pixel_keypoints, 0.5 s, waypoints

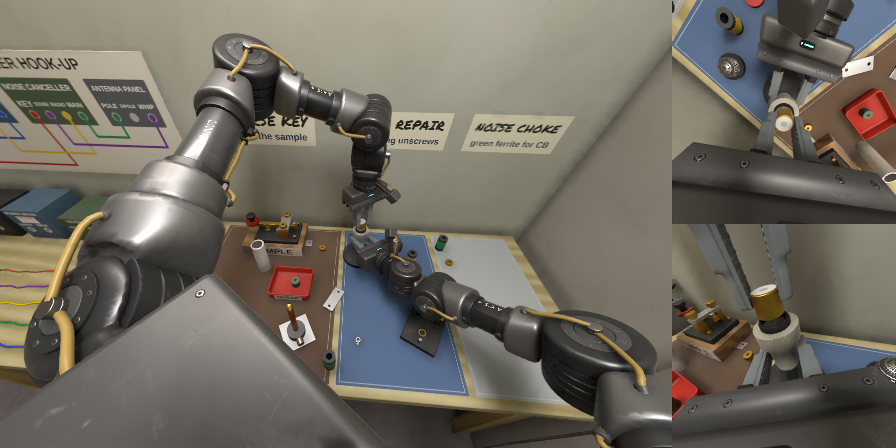R 73 45 727, -44 -41 80, 89 -31 33, 33. L 74 -9 672, 0 72 69, -86 35 -37, 22. Base. Head 39 44. Camera 619, 0 -72 -69

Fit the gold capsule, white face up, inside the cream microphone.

R545550500520521508525519493 L528444507522497512527494500 B500500500
